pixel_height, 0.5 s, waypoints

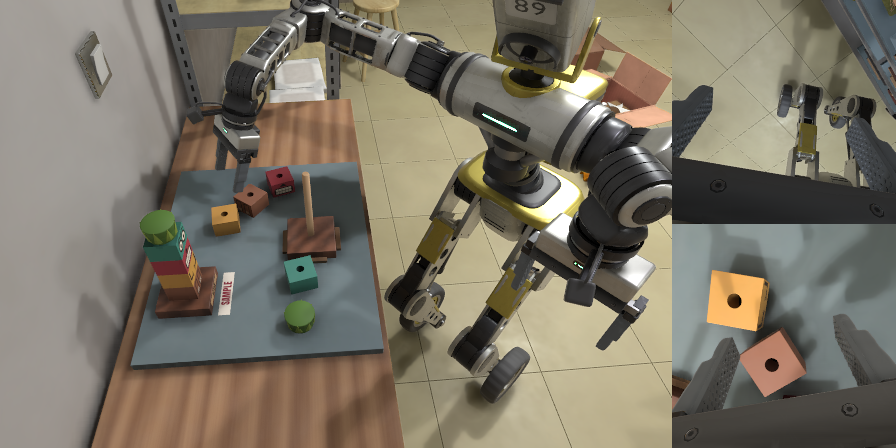R -241 634 749, -29 94 -19, -56 0 83, 78. L 278 512 330, 0 100 0, -66 0 75, 110. Camera 742, -2 73 69, 100 2 0

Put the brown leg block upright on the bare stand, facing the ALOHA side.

R234178108500460500500 L560307231
